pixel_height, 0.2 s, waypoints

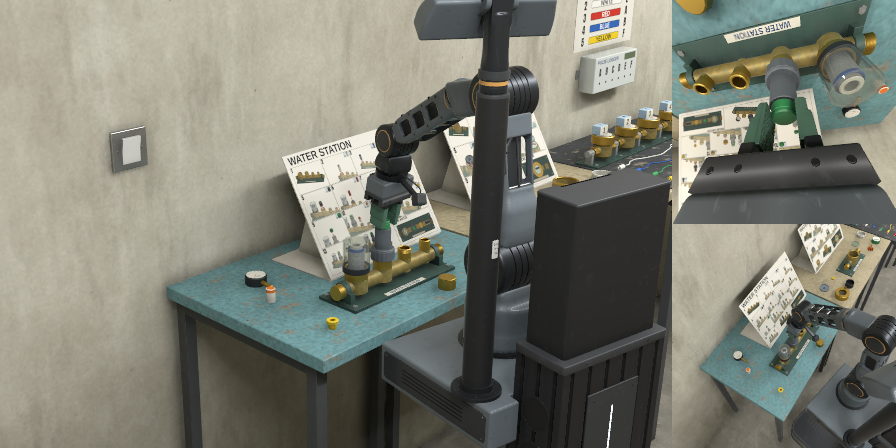R 105 722 1986, -12 99 12, -70 0 -71, 29. Camera 885, 0 35 94, 100 0 0

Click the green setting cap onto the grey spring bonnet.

R383218163501500501512
